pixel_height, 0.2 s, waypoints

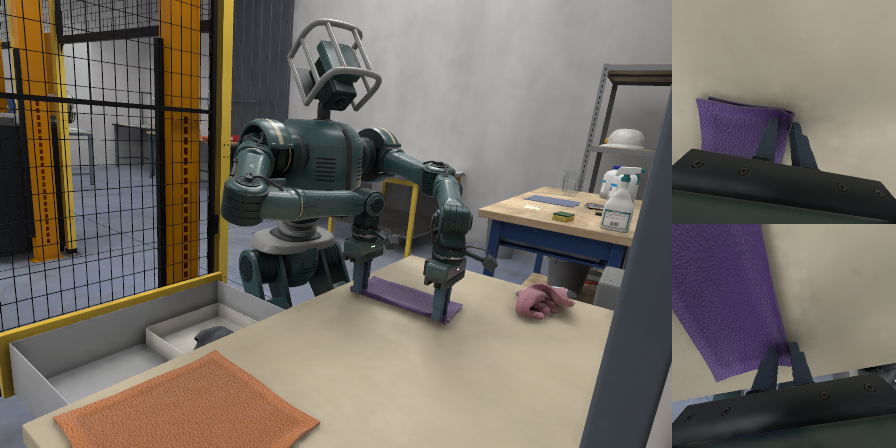R 93 388 976, 1 100 0, -60 1 -80, 18. L 260 387 854, 0 100 1, -60 0 -80, 18. Base. Camera 568, 2 24 97, 100 -8 0

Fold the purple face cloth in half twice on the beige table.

R358285182500500500500 L437312182500500500500 B500500500
